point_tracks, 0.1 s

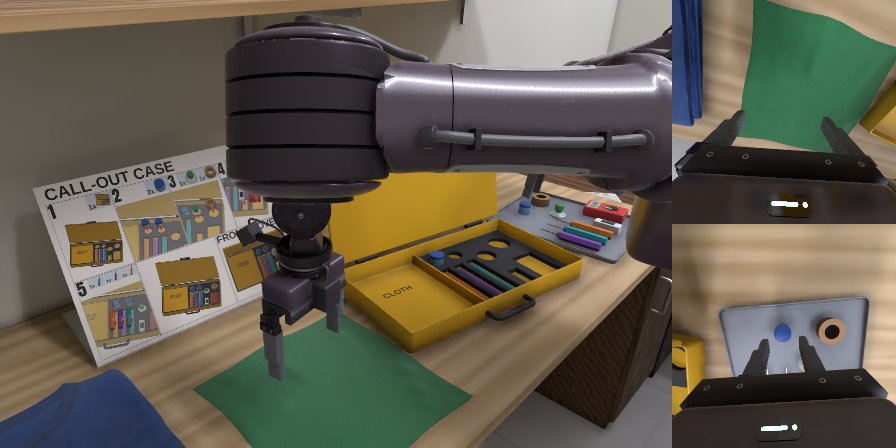R 494 -87 1351, -12 84 53, 68 -32 66, 42. L -39 161 718, 0 90 44, 59 -35 72, 110. Base. Camera 1365, 0 -90 -44
0: (546.4, 144.9, 1.288)
1: (525.6, 192.1, 1.331)
2: (536.3, 185.2, 1.372)
10: (303.6, 266.0, 0.666)
11: (334.8, 320.0, 0.765)
12: (273.1, 370.1, 0.671)
base: (0.000, 0.000, 0.000)

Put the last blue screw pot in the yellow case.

0: (546.9, 145.0, 1.287)
1: (526.0, 192.2, 1.331)
2: (536.7, 185.2, 1.371)
10: (303.8, 265.9, 0.665)
11: (335.0, 319.8, 0.765)
12: (273.3, 370.0, 0.671)
